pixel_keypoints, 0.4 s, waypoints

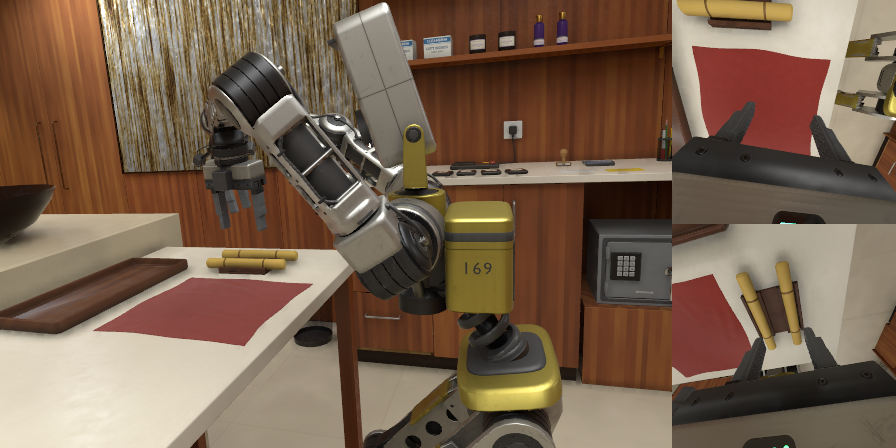R -232 -44 1241, 27 95 13, 29 -21 93, 54. L -182 -2 1005, 11 95 30, 88 4 -47, 78. Base. Camera 341, -7 -98 -20

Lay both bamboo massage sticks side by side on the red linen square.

R374430533383503535396494527 L412413538439496573396502516 B500500500
